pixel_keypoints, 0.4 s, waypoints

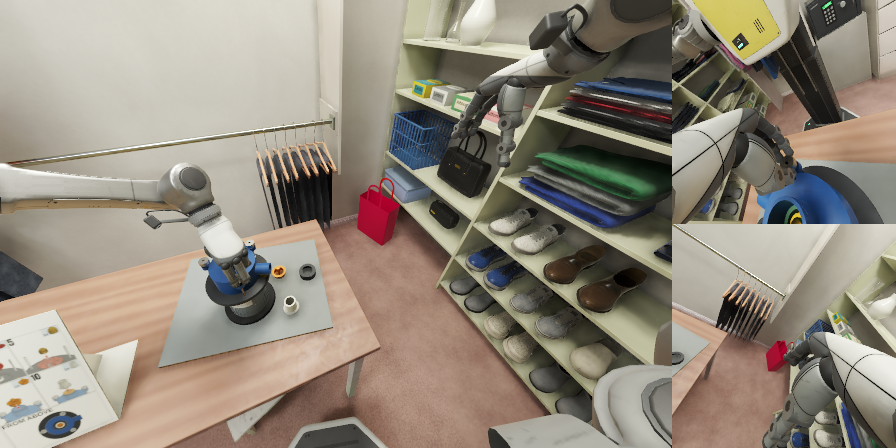R 261 -146 410, 0 74 68, -13 -67 73, 104, tips 9 -10 133, 25 112 135, 7 113 135, -11 113 131. L -244 127 542, 0 73 68, -73 -46 50, 16, tips 16 -35 134, 26 -67 135, 6 -67 135, -11 -46 60. Base. Camera 699, 0 -73 -68

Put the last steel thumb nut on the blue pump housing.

R675261499663403500622361500 L382529508397574500402582514t500489497i499506499m500506498r500500501 B500500500
